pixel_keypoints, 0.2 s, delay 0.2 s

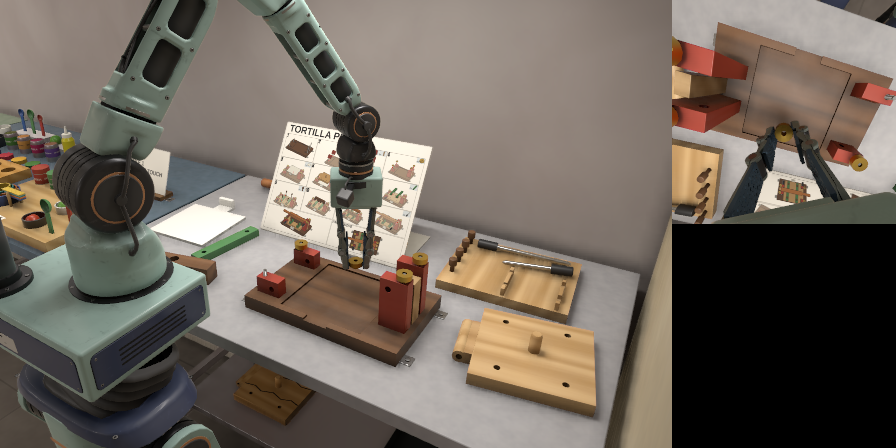R 39 66 1076, 1 89 46, -100 1 1, 27. Base. Camera 1500, 0 -89 -45

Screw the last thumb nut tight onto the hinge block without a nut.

R468458491473538496465542487 B500500500
